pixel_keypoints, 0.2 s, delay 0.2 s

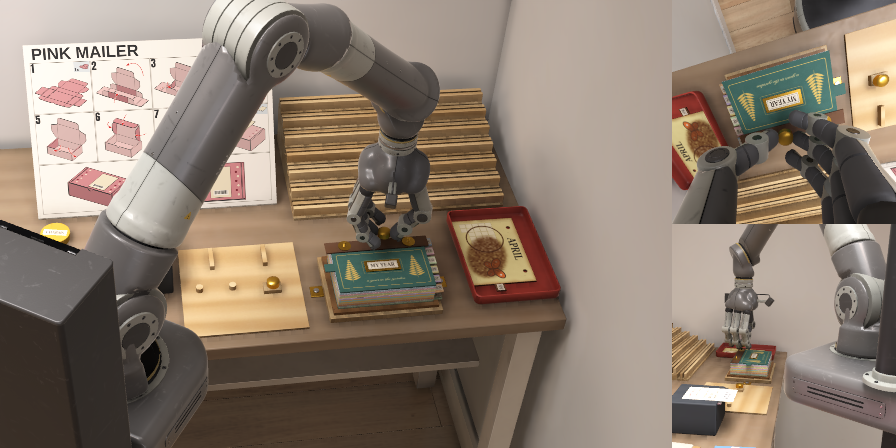R 83 6 1854, -7 73 68, -99 -15 6, 17, tips 0 -19 175, 30 15 176, 0 21 179, -30 13 177. Base. Camera 1363, 6 -73 -68

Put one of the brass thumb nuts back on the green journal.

R582419510581500511568502508t500505498i500500500m500491497r500500500
